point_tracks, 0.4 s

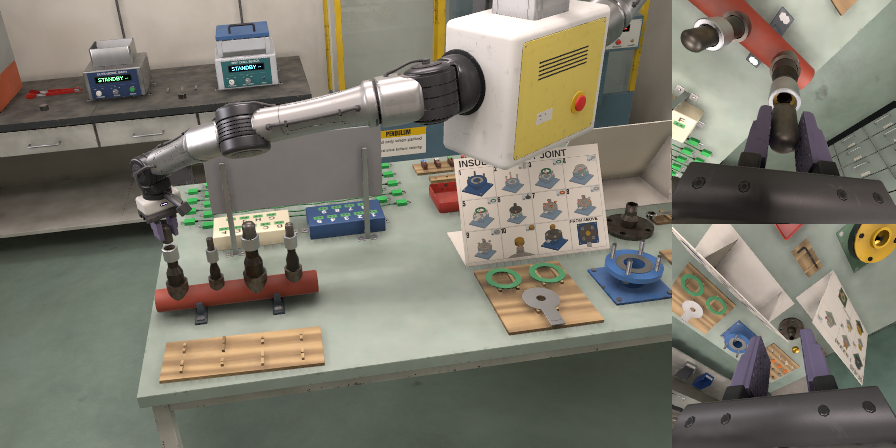R 542 -495 1836, 6 87 50, 35 -48 80, 34. L -417 18 1623, 6 86 50, -78 36 -51, 26. Base. Camera 1045, -6 -87 -50
0: (534.6, -0.3, 1.776)
1: (529.4, 47.0, 1.814)
2: (531.6, 41.9, 1.857)
10: (155.1, 186.8, 1.562)
11: (156.2, 233.7, 1.611)
12: (173.4, 226.8, 1.635)
base: (0.000, 0.000, 0.000)

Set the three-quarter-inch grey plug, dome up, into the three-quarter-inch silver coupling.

0: (534.8, -0.3, 1.776)
1: (529.6, 47.0, 1.814)
2: (531.8, 41.9, 1.857)
10: (157.1, 196.3, 1.575)
11: (159.9, 241.9, 1.626)
12: (173.6, 236.4, 1.645)
